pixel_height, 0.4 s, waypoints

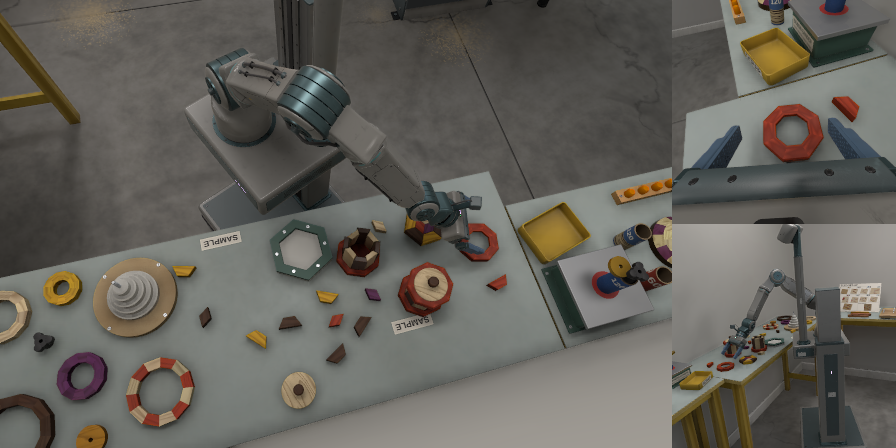R 412 1019 399, 77 64 -2, 0 -2 -100, 110. Base. Camera 1097, 6 93 37, 100 -6 0

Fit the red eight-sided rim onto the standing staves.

R481237046502497490500 B500500500
